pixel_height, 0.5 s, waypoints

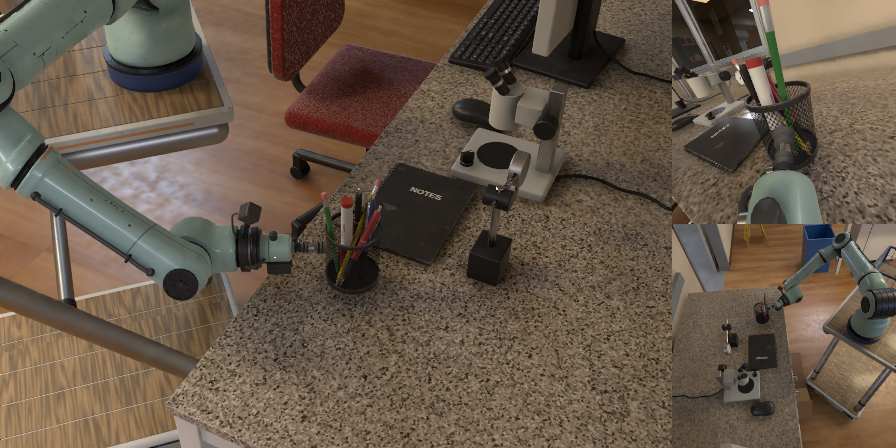R -22 862 899, 100 0 1, 1 0 -100, 0. Camera 954, -1 67 74, 100 1 0

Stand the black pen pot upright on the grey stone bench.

R306282066500508500500
